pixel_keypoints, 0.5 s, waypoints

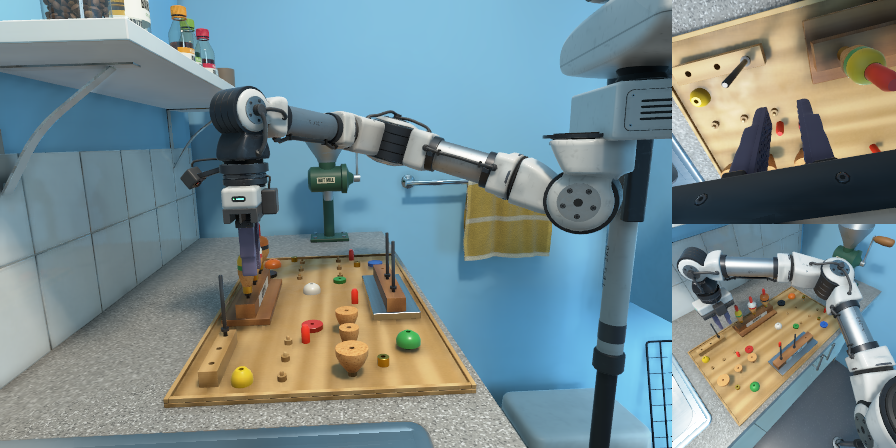R -127 61 642, 4 98 19, -2 -19 98, 25. Base. Camera 299, -3 -98 -19

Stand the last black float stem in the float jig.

R393447440397580439403566443 B500500500
